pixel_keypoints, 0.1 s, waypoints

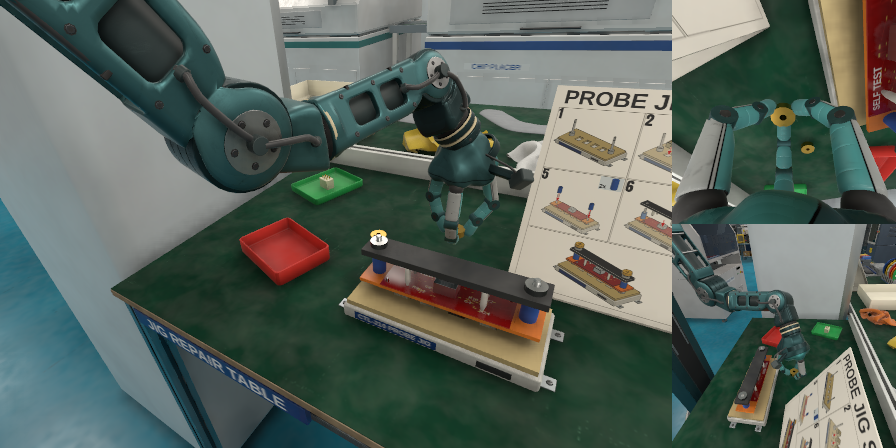R 191 8 597, 8 84 53, -99 10 -2, 22, tips 0 -20 152, 17 10 151, -17 10 152. Base. Camera 408, -8 -84 -53

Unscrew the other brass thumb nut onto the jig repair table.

R621449550622542546607545546t500521489i477486485m526483482 B500500500
